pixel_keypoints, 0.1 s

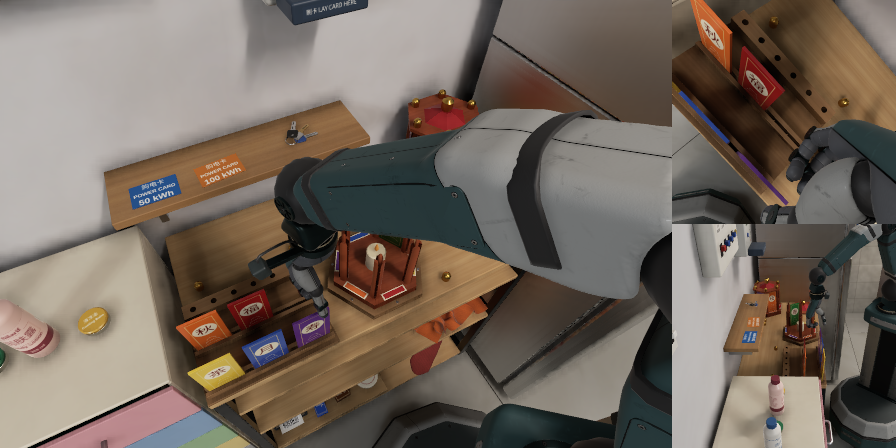R -24 132 596, 32 89 32, -40 -19 90, 15, tips 16 41 124, 23 70 98, 5 72 104. Base. Camera 730, -1 -60 -80

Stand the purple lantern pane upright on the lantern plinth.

R451538505484642503475627509t500500500i500500500m500500500 B500500500
